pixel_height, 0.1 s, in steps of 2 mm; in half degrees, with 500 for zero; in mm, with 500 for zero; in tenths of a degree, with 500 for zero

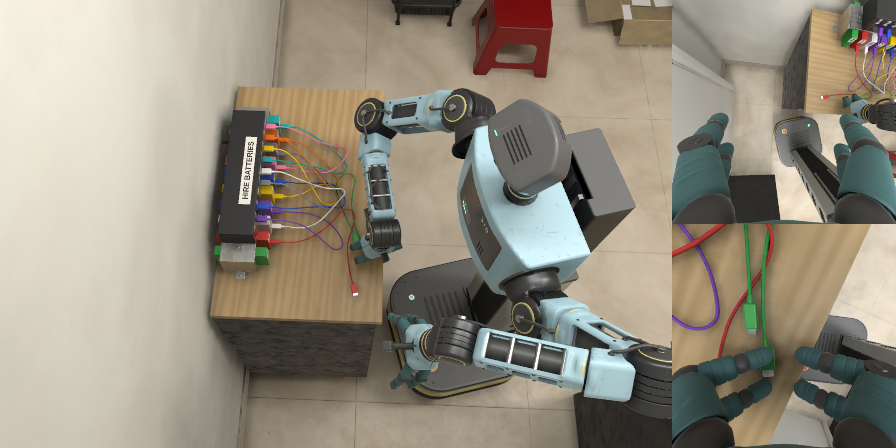R 84 1624 630, -7 98 20, 94 0 35, 18, tips 19 -17 109, 19 17 109, -19 17 109, -19 -20 111. L 118 1282 282, -33 93 14, -1 -15 99, 112, tips 19 66 131, 19 -66 131, -19 -66 131, -19 66 131. Base. Camera 2435, -1 92 40, 100 1 0

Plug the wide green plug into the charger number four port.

R372246422502495500501t500500500i500499500m500500500r500501500 L401349577500500500500 B500500500
